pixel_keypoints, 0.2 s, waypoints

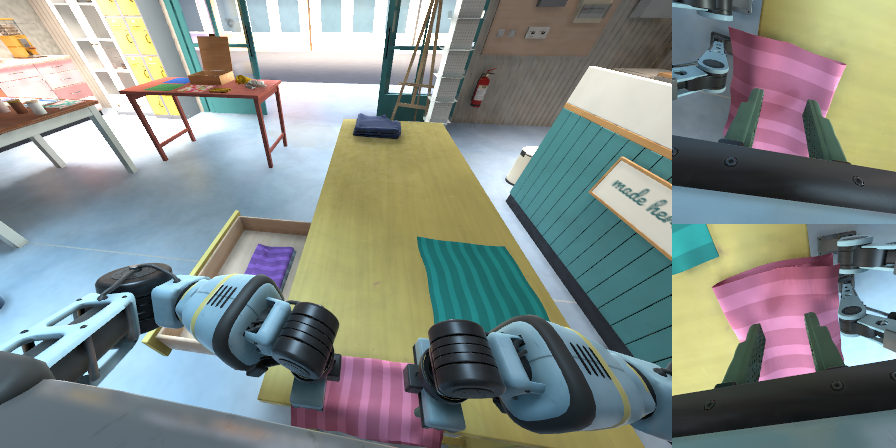R 156 319 418, 0 74 68, -12 67 -73, 40. L -36 302 435, 1 73 68, 11 -68 73, 40. Base. Head 9 43. Camera 1367, 0 -73 -68

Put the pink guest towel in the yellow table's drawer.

R605722498 L474697500482701500477756500 B500500500
